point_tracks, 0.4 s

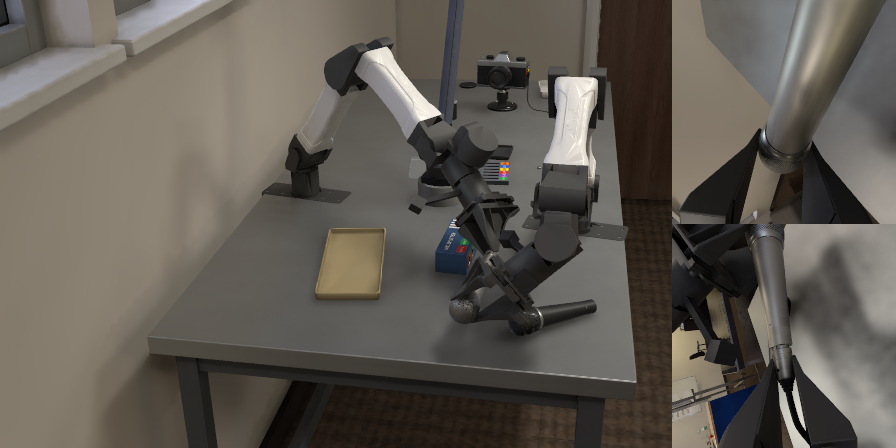R 259 44 1509, 40 80 -44, -48 60 65, 18. L 203 128 1391, -76 63 18, 65 75 13, 45. Camera 1619, -5 -91 -41
0: (455.5, 193.1, 1.562)
1: (494.8, 242.4, 1.497)
2: (481.7, 255.3, 1.521)
10: (526.0, 257.3, 1.370)
11: (478.0, 320.4, 1.396)
12: (451.8, 290.0, 1.387)

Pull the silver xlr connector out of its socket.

0: (455.0, 193.0, 1.562)
1: (491.9, 244.2, 1.499)
2: (482.5, 253.5, 1.517)
10: (525.9, 257.7, 1.369)
11: (476.6, 319.1, 1.395)
12: (454.2, 294.0, 1.386)
